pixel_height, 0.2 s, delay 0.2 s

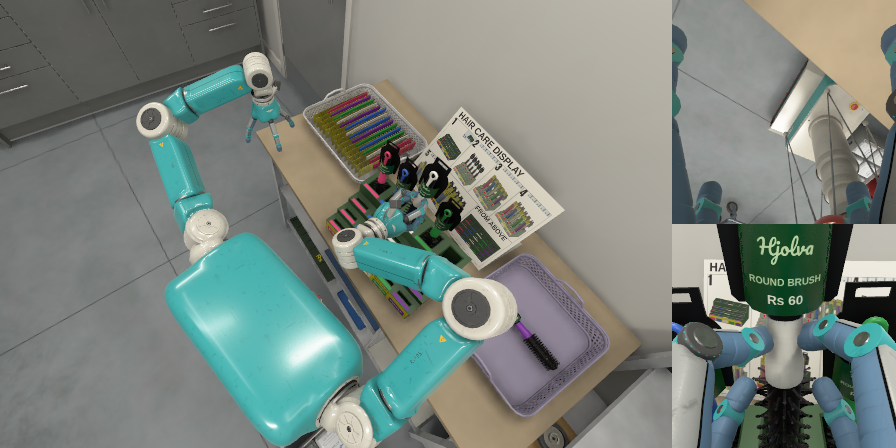R 223 674 418, 78 6 62, 39 73 -56, 38, tips 0 -16 122, 18 0 122, 0 35 123, -34 0 122. L -176 779 728, 1 100 0, 89 -1 45, 126, tips 0 73 123, 73 0 123, 0 -73 123, -73 0 123. Base. Camera 981, 3 89 46, 100 -4 0

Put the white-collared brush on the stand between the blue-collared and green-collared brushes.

R415201281502500493485t500510495i482497491m503482495r517497495 L269131201 B500500500
